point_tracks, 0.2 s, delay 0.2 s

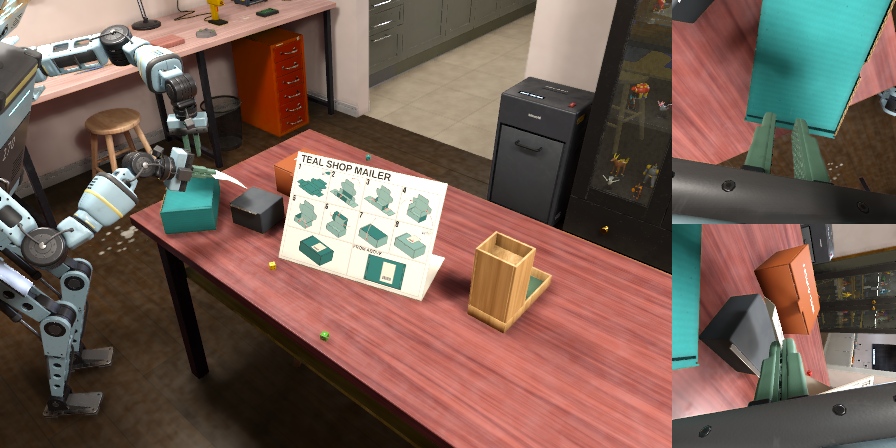R -359 -144 1644, 76 5 64, 31 -90 -30, 0. L -438 -222 1770, 3 81 58, -99 9 -7, 18. Base. Camera 1006, -3 -81 -58
0: (169.8, 167.8, 1.567)
1: (208.8, 175.8, 1.647)
2: (210.5, 169.2, 1.641)
10: (185.6, 115.1, 1.700)
11: (186.6, 151.5, 1.768)
12: (199.0, 150.5, 1.771)
base: (0.000, 0.000, 0.000)

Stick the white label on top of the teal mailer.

0: (142.1, 154.2, 1.633)
1: (184.3, 165.5, 1.680)
2: (185.8, 158.5, 1.670)
10: (185.6, 115.1, 1.700)
11: (186.6, 151.4, 1.769)
12: (199.0, 150.4, 1.771)
